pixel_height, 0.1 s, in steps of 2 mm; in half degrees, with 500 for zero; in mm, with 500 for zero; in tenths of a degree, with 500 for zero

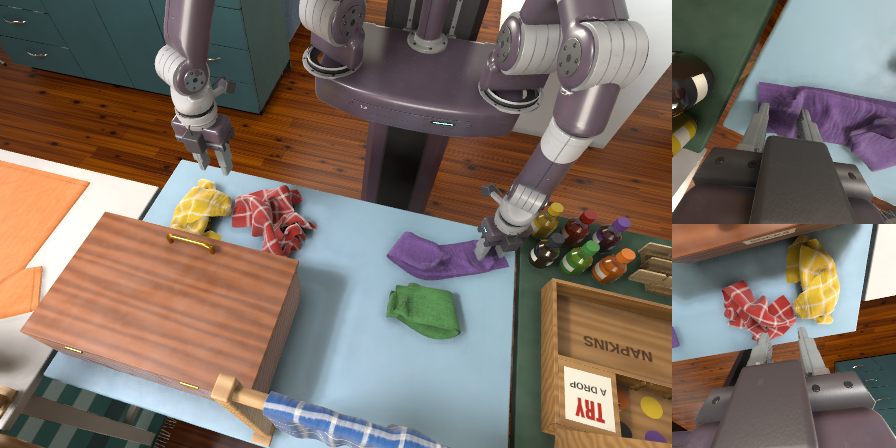R -237 633 556, 0 100 0, -96 0 28, 39. L 376 841 473, -1 100 -1, -99 -1 -16, 42. Base. Camera 1657, 1 84 55, 100 -1 0

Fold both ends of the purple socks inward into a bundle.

R215163512 L488251407500500500490
